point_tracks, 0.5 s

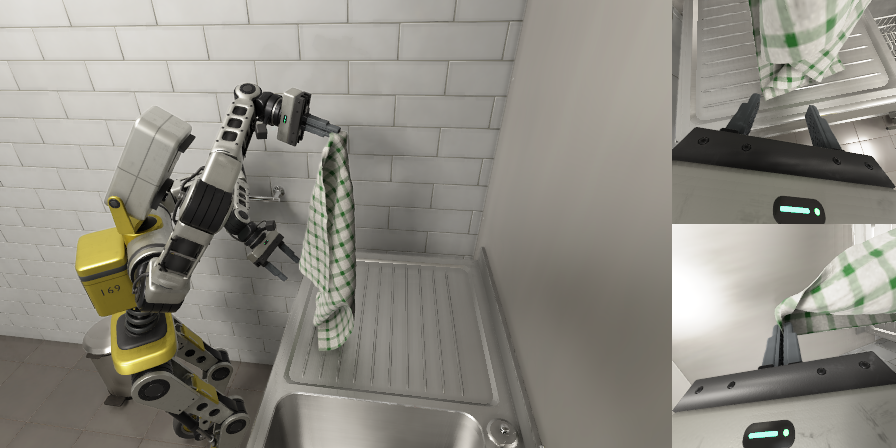R -5 -201 848, 92 37 -12, -23 77 60, 3. L -140 133 1172, 72 67 19, -45 66 -60, 64. Camera 881, -3 -84 -54
0: (283.2, 112.8, 0.863)
1: (334.0, 126.4, 0.841)
2: (331.7, 135.8, 0.855)
10: (258.6, 240.9, 1.149)
11: (281.1, 277.5, 1.147)
12: (295.7, 257.3, 1.197)

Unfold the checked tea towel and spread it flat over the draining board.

0: (281.6, 96.7, 0.841)
1: (333.4, 104.3, 0.808)
2: (332.4, 113.6, 0.819)
10: (258.0, 250.7, 1.157)
11: (285.7, 282.6, 1.141)
12: (295.7, 265.0, 1.203)
